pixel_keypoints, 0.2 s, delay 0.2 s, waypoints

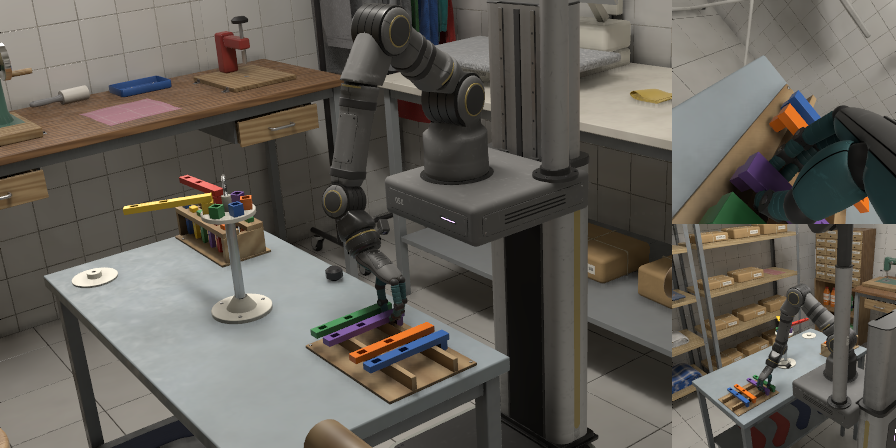R 98 156 1641, 8 96 28, 55 20 -81, 18, tips 12 23 105, 17 52 106, 3 54 105. Base. Camera 775, -9 -93 -35

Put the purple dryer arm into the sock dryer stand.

R549511494549605490556610498t502519494i500490496m500494498 B500500500
